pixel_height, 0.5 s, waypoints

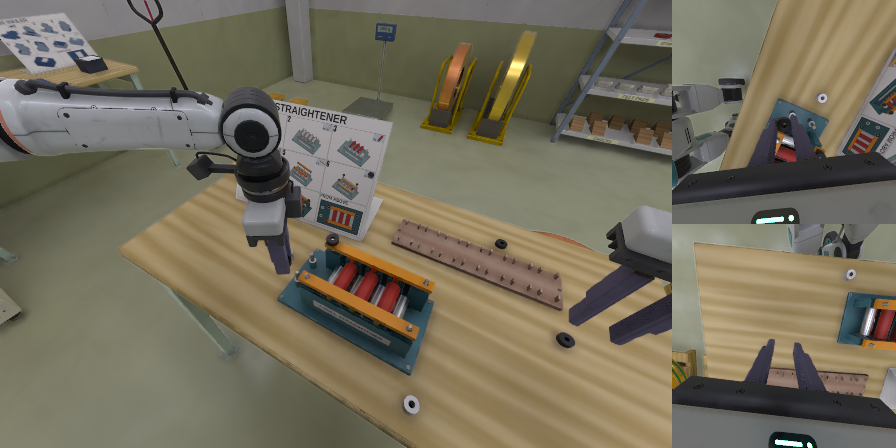R 353 340 146, -1 100 0, -84 -1 54, 35. L -97 386 284, -1 100 0, -5 0 100, 25. Base. Camera 517, 0 72 70, 100 0 0

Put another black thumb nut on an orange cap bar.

R598322177500500499500 L305266133500466499475 B500500500
